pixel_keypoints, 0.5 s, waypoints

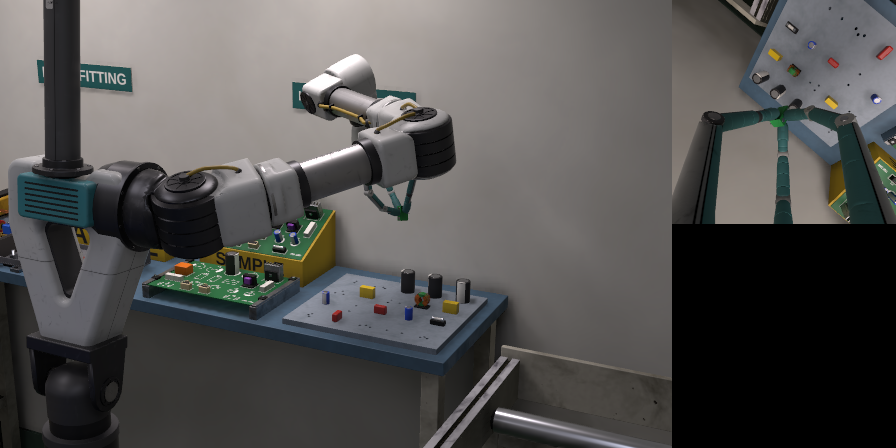R 127 -29 2064, 34 85 40, -89 15 44, 8, tips 0 -13 198, 6 2 197, -10 4 198. Base. Camera 1604, 0 -95 -30

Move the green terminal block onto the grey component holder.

R516456500552528488543536480t499517494i496494498m518482490
